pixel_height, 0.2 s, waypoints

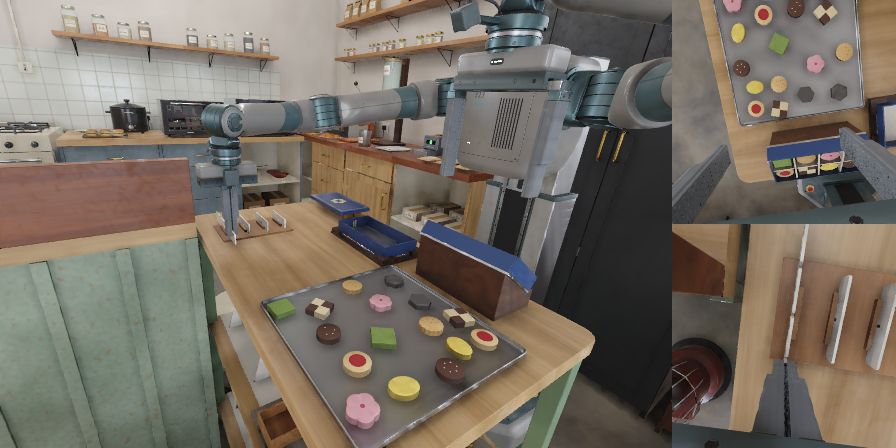R -246 311 754, 0 100 1, 85 0 52, 2. L 224 95 475, 0 100 0, -52 0 86, 128. Base. Camera 345, 2 35 94, 100 -5 0

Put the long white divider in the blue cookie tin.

R231229034500500500498 L484176250 B500500500
